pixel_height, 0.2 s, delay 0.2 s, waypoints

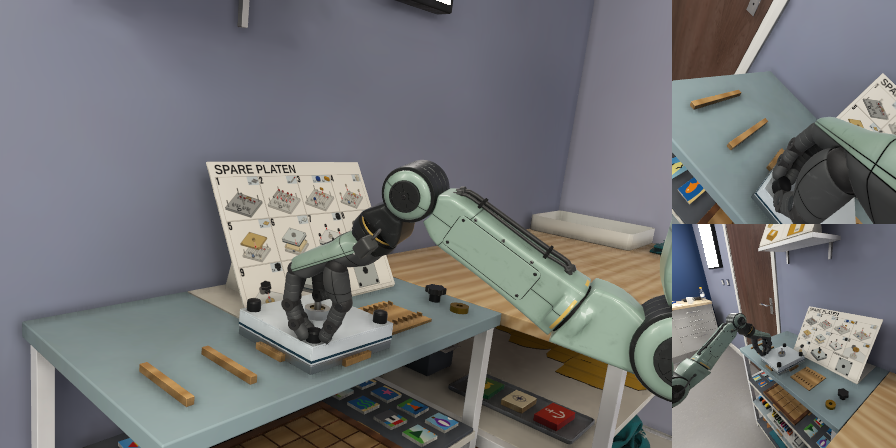R -1 315 789, 1 100 7, -84 -3 55, 12, tips 15 42 147, 30 70 148, 8 76 148, -14 52 67. Base. Camera 377, 2 19 98, 100 -9 0

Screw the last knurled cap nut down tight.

R315327064501564500488t512528488i498492497m499486494r500500500 B500500500
